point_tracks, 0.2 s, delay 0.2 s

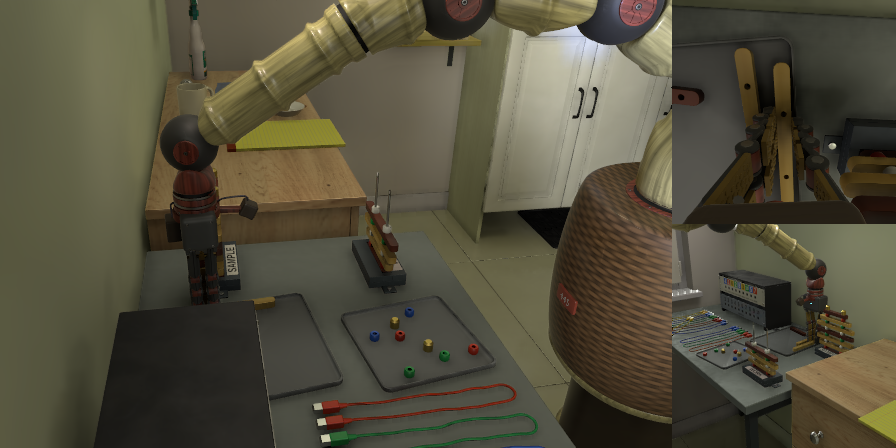R -216 129 978, -2 88 47, -29 -45 84, 15. Base. Camera 1384, 3 -89 -46
0: (198.0, 237.9, 0.922)
1: (205.3, 307.3, 0.963)
2: (203.0, 295.4, 0.992)
base: (0.000, 0.000, 0.000)

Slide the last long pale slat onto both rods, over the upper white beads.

0: (196.2, 220.0, 0.907)
1: (203.4, 288.7, 0.955)
2: (202.0, 282.0, 0.972)
